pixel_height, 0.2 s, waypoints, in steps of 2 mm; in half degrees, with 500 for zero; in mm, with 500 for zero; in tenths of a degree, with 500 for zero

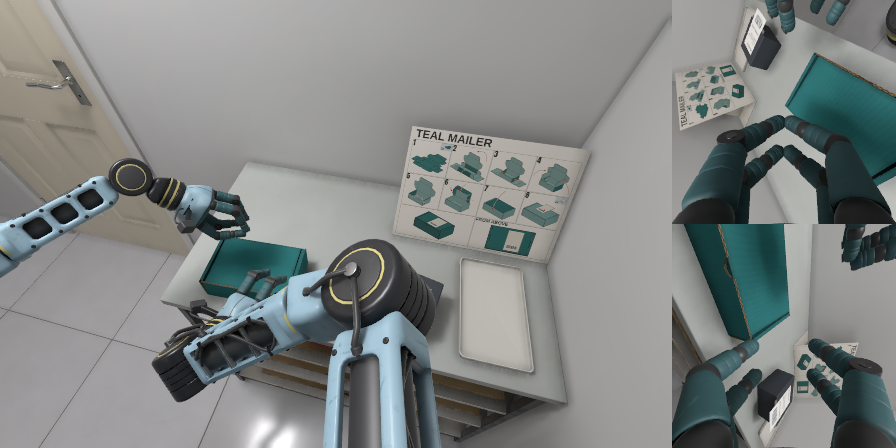R -135 598 314, 36 51 78, 18 -86 48, 50, tips 19 -33 131, 19 33 132, -19 34 131, -19 -33 132. L -209 558 454, 74 67 4, -63 71 -31, 0, tips 19 7 130, 19 -6 131, -19 -7 130, -19 6 130. Base. Camera 1548, -1 78 63, 100 1 0

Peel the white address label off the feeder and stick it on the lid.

R301296469521504492489t500503499i500495499m500495500r500505499 L239223491489476518500t500497499i500504498m500504498r500497498 B500500500
